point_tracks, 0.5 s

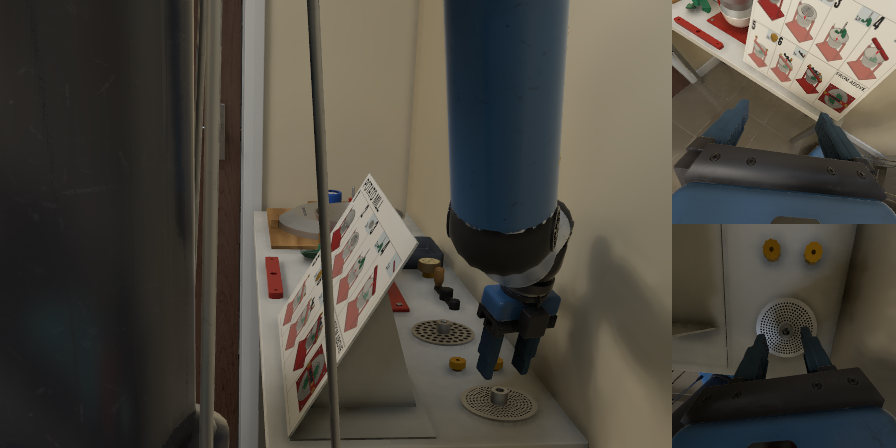R 233 196 1143, -13 88 46, 93 -6 36, 47. L -246 20 1114, 63 54 56, 52 23 -82, 94. Base. Camera 537, 4 -97 -26
0: (522.1, 291.4, 1.087)
1: (481.5, 366.4, 1.131)
2: (522.6, 360.8, 1.154)
10: (83.7, 187.6, 1.048)
11: (169.2, 248.5, 1.068)
12: (140.4, 227.6, 1.161)
base: (0.000, 0.000, 0.000)

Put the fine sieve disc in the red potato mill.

0: (519.6, 300.6, 1.096)
1: (479.5, 374.5, 1.140)
2: (520.4, 369.0, 1.163)
10: (83.7, 187.7, 1.048)
11: (169.1, 248.6, 1.068)
12: (140.4, 227.7, 1.162)
